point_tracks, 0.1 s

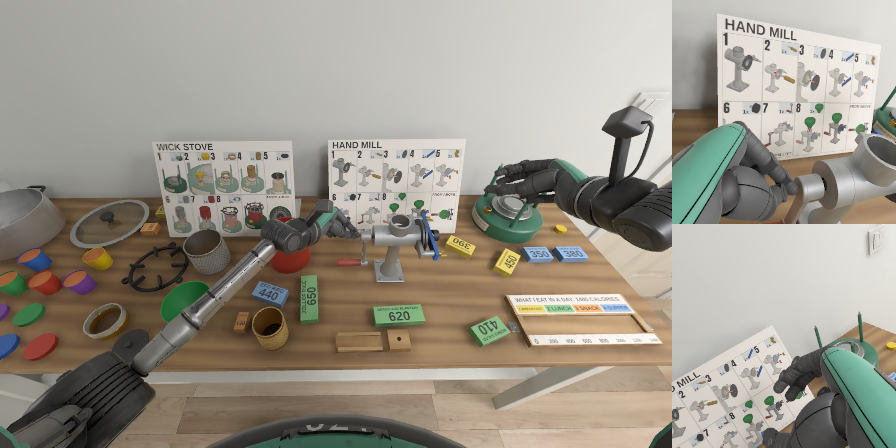R 299 -76 477, -59 -1 81, 70 -50 51, 36, tips 15 21 124, 24 72 126, 6 72 125, -10 40 66, -21 39 60. L 49 26 656, 76 44 49, 3 72 -69, 0, tips 8 -48 121, 18 -44 123, 7 -45 63, -10 -43 56, -22 -42 51. Base. Head 0 46. Camera 649, 0 -70 -72
0: (587.5, 171.6, 0.380)
1: (491.7, 188.0, 0.463)
2: (503.4, 175.2, 0.491)
3: (0.015, 0.021, 0.124)
4: (0.024, 0.072, 0.126)
5: (0.006, 0.072, 0.125)
6: (-0.010, 0.040, 0.066)
7: (-0.021, 0.039, 0.060)
10: (317.1, 211.2, 0.597)
11: (354.9, 236.1, 0.649)
12: (354.3, 230.2, 0.663)
13: (0.008, -0.048, 0.121)
14: (0.018, -0.044, 0.123)
15: (0.007, -0.045, 0.063)
16: (-0.010, -0.043, 0.056)
17: (-0.022, -0.042, 0.051)
base: (0.000, 0.000, 0.000)
head: (-0.002, 0.798)

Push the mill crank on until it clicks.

0: (585.3, 170.9, 0.382)
1: (490.2, 187.5, 0.464)
2: (502.0, 174.8, 0.493)
3: (0.015, 0.022, 0.124)
5: (0.006, 0.073, 0.125)
7: (-0.022, 0.039, 0.059)
10: (317.8, 211.4, 0.599)
11: (355.6, 236.3, 0.650)
12: (355.0, 230.4, 0.663)
13: (0.015, -0.044, 0.124)
14: (0.017, -0.049, 0.125)
15: (0.007, -0.044, 0.065)
16: (-0.010, -0.043, 0.057)
17: (-0.021, -0.041, 0.053)
